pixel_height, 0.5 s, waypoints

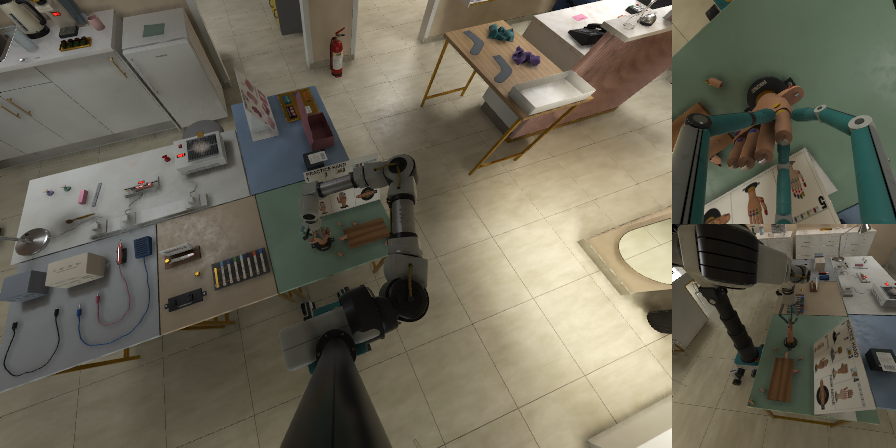R -111 1057 403, -2 100 3, -69 -3 72, 22, tips 0 -18 199, 15 8 199, -15 8 200. Base. Camera 1234, 0 92 40, 100 0 0

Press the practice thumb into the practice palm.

R313232194500499500518t500492501i508506500m492505500 B500499500
